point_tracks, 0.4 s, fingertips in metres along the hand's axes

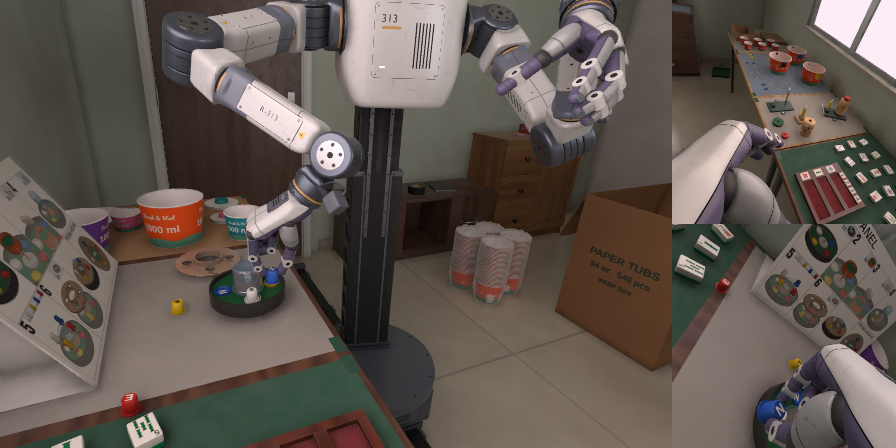R -109 75 660, -6 85 52, -98 4 -18, 7, tips 15 31 124, 15 61 126, 7 44 67, -10 41 60, -22 41 54. L 242 -157 463, -73 68 5, -31 -40 86, 96, tips 15 12 123, 21 -106 124, 4 -106 125, -13 -107 122, -28 -104 102. Base. Camera 1200, 3 -93 -36
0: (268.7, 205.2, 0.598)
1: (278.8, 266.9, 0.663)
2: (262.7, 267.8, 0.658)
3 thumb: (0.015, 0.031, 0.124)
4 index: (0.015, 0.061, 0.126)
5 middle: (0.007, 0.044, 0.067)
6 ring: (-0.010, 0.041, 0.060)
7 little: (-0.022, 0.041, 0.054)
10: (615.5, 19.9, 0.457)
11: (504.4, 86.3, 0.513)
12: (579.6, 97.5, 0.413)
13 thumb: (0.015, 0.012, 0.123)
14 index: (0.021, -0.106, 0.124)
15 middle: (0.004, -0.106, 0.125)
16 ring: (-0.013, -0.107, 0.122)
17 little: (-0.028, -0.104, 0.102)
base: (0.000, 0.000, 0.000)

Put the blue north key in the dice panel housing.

0: (241.4, 199.3, 0.624)
1: (255.3, 260.0, 0.685)
2: (244.3, 259.1, 0.687)
3 thumb: (0.016, 0.036, 0.123)
4 index: (0.016, 0.056, 0.124)
10: (615.3, 19.9, 0.457)
11: (504.2, 86.3, 0.513)
12: (579.5, 97.6, 0.413)
